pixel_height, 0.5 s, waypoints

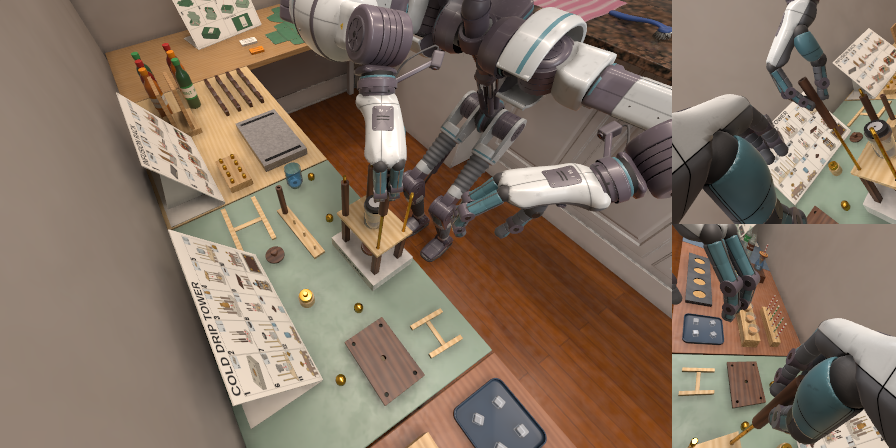R 77 463 411, 3 100 -2, -7 -2 -100, 8, tips 23 42 153, 34 73 155, 9 68 154. L 240 467 320, -34 94 -1, 94 34 1, 69, tips 21 -13 153, 29 -102 155, 5 -103 155. Base. Camera 861, -3 82 58, 100 4 0

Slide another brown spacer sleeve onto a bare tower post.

R383191382500500500492t501512496i498491497m500497499 L482224394500500500501t500500500i500500500m500500500 B500500500
